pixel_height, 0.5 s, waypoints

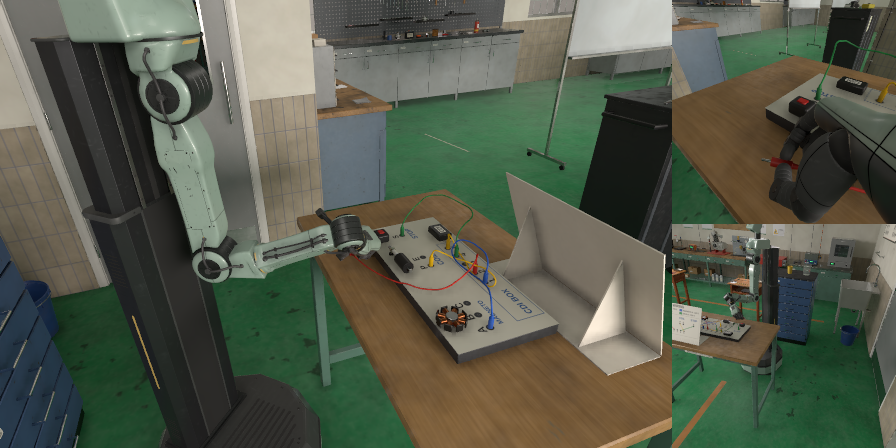R 7 661 1024, -35 84 42, 76 0 65, 0, tips 23 42 128, 26 67 131, 8 54 76, -14 52 67. Base. Camera 700, -2 48 88, 100 5 0

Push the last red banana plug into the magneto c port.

R350237098495498460501t501510495i501491495m500500500r500500500 B500500500
